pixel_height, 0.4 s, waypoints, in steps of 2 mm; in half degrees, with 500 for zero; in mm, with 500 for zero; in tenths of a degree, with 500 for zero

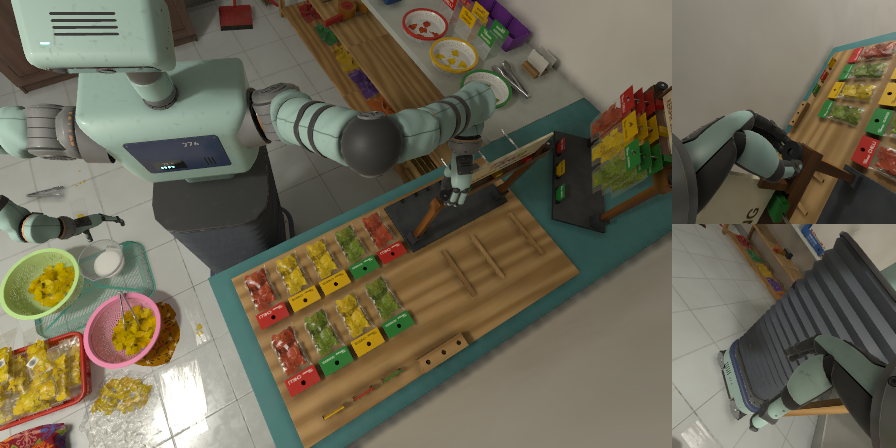R -694 1007 411, 0 100 -1, 77 1 63, 81, tips 13 -10 103, 18 89 104, 3 90 105. L 285 665 376, 0 100 0, -15 0 99, 22, tips 14 -23 104, 17 -59 105, 3 -55 105. Base. Camera 1749, 4 91 41, 100 -4 0

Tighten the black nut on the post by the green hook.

R104230371 L446194542500534500484t499488497i500510498m500503499 B500500500
